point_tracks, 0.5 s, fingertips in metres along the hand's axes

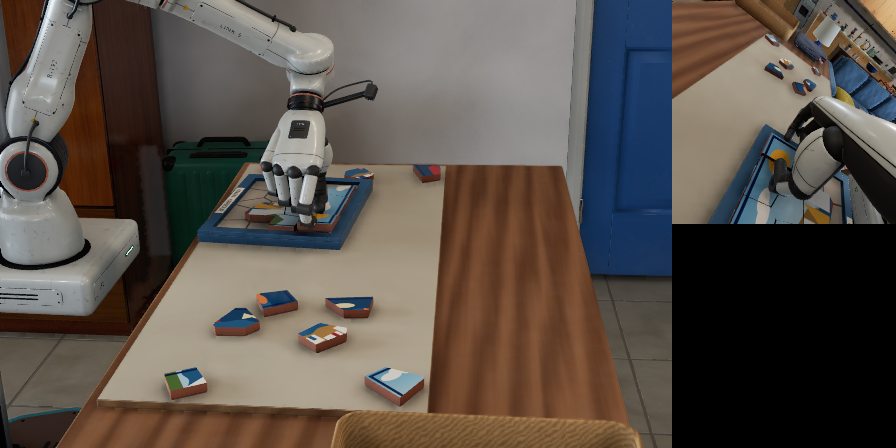R -38 -5 1778, 6 92 38, -22 39 -90, 22, tips 24 36 155, 24 94 157, 9 64 89, -14 61 79, -31 60 72. Base. Camera 697, -3 -93 -37
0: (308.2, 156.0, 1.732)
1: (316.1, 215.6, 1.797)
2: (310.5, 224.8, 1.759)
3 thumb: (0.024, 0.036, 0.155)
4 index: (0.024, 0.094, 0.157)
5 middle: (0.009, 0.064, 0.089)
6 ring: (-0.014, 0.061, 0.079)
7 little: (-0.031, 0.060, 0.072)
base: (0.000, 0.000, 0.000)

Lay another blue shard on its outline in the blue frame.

0: (308.3, 158.9, 1.734)
1: (315.2, 220.0, 1.792)
2: (311.6, 225.8, 1.768)
3 thumb: (0.026, 0.052, 0.149)
4 index: (0.026, 0.082, 0.151)
5 middle: (0.009, 0.063, 0.090)
6 ring: (-0.015, 0.061, 0.079)
7 little: (-0.030, 0.059, 0.073)
